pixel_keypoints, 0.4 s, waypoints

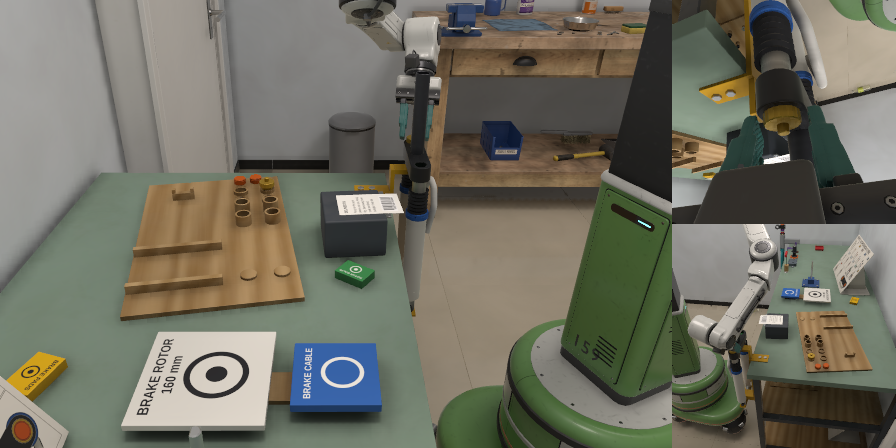R 171 -197 1255, -10 99 -9, 98 9 -15, 41. Base. Camera 558, 0 -87 -49

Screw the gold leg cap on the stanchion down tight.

R556288489566369483586360517 B500500500
